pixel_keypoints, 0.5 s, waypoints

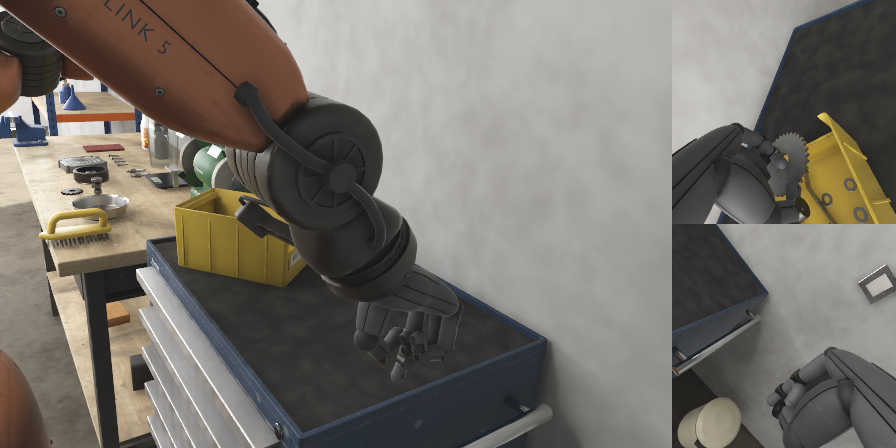R 51 119 425, -6 94 34, 83 -14 54, 0, tips 17 37 67, 15 40 104, 5 37 62, -8 34 56. L -131 -48 997, -20 93 32, -98 -16 -15, 9, tips 14 -24 90, 15 -54 92, 5 -38 53, -8 -36 47. Camera 455, 6 -94 -34

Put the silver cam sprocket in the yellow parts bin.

R578512499t500500500i500501500m500500500r500500500 L439434534424520535433522533t502489495i502511494m500500500r500500500
